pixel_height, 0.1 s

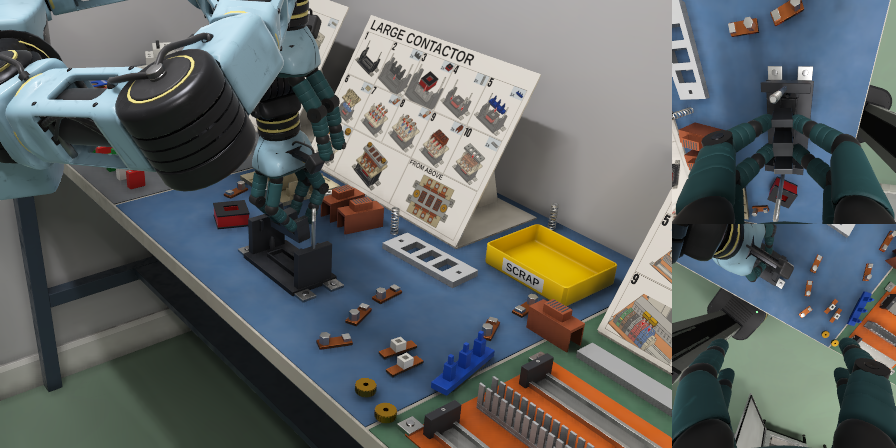R -55 391 968, -1 100 0, 92 1 -39, 112, tips 19 -66 131, 19 66 131, -19 66 131, -19 -66 131. L -49 583 1129, 12 99 5, -79 13 -60, 15, tips 19 14 130, 19 -18 131, -19 -17 131, -19 15 130. Base. Camera 681, 1 47 88, 100 -3 0

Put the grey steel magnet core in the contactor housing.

R281134290t500500500i500500500m500500500r500500500 L291238059500500499485t500475487i500537477m500537477r500466478
